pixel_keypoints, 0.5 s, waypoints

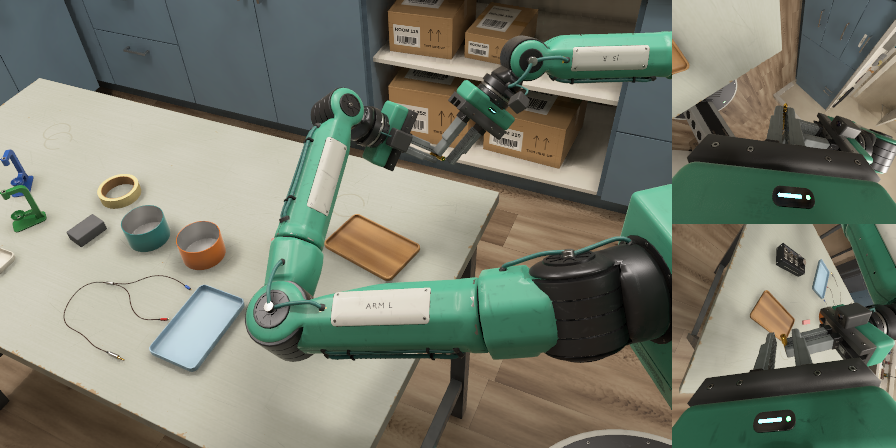R 202 -129 1195, -60 76 27, -75 -41 -51, 24. L 176 -130 1218, 84 28 47, 39 -91 -16, 5. Camera 968, -10 -71 -70

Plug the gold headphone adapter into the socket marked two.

R651316502611400497604392507 L542360500595386500592401500
